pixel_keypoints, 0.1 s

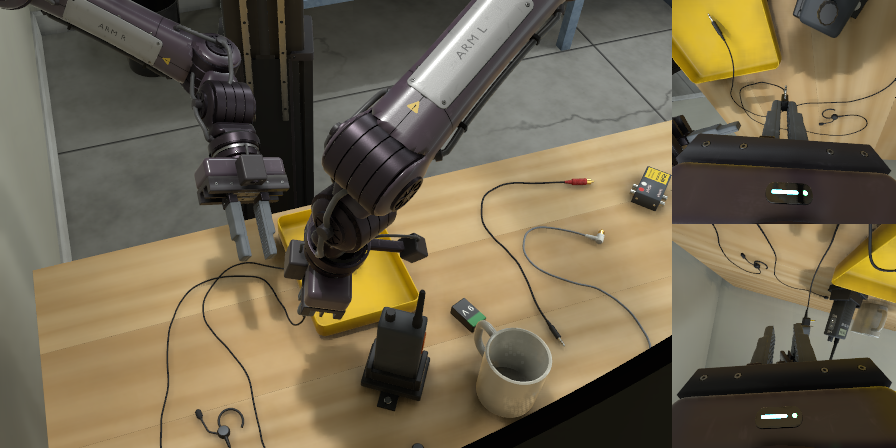R -101 32 953, 24 92 -31, 86 -5 51, 24. L -34 94 912, -25 52 82, -2 84 -54, 8. Base. Camera 1668, 2 -66 -75

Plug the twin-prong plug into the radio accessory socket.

R402410501404538500436534500 L499540511487634509490613505 B500500500
